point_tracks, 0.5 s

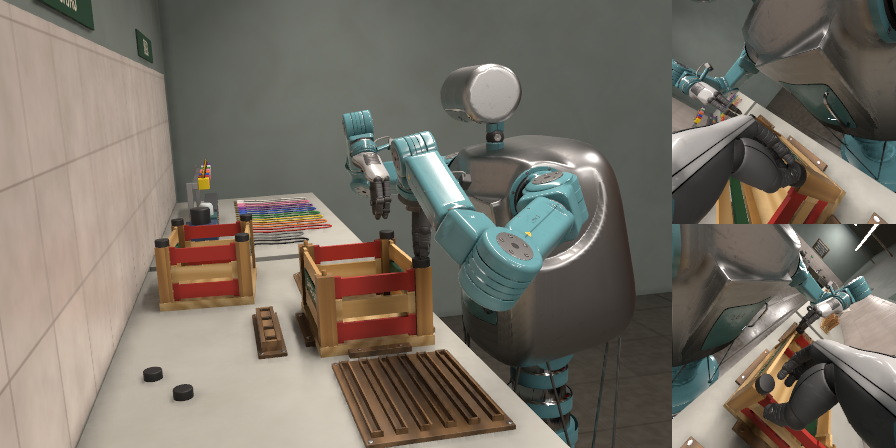R 100 -30 1551, 5 98 19, 22 18 -96, 39, tips 15 20 124, 21 74 125, 4 74 125. L 166 50 1273, 5 98 20, -8 20 -98, 6, tips 15 -36 125, 21 -57 125, 4 -57 125. Base. Camera 1338, -5 -98 -19
0: (376.1, 158.6, 1.528)
1: (374.5, 208.2, 1.579)
2: (381.6, 212.2, 1.522)
3: (0.015, 0.020, 0.124)
4: (0.021, 0.074, 0.125)
5: (0.004, 0.074, 0.125)
10: (420.9, 187.0, 1.249)
11: (422.6, 250.9, 1.260)
12: (422.0, 247.7, 1.285)
13: (0.015, -0.036, 0.125)
14: (0.021, -0.057, 0.125)
15: (0.004, -0.057, 0.125)
base: (0.000, 0.000, 0.000)

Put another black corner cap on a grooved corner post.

0: (362.1, 154.8, 1.565)
1: (365.5, 202.8, 1.621)
2: (363.3, 207.7, 1.555)
3: (0.015, 0.015, 0.124)
4: (0.021, 0.078, 0.125)
5: (0.004, 0.078, 0.125)
10: (420.3, 187.7, 1.249)
11: (421.8, 251.7, 1.259)
12: (421.2, 248.4, 1.285)
13: (0.014, -0.036, 0.125)
14: (0.021, -0.057, 0.126)
15: (0.004, -0.058, 0.126)
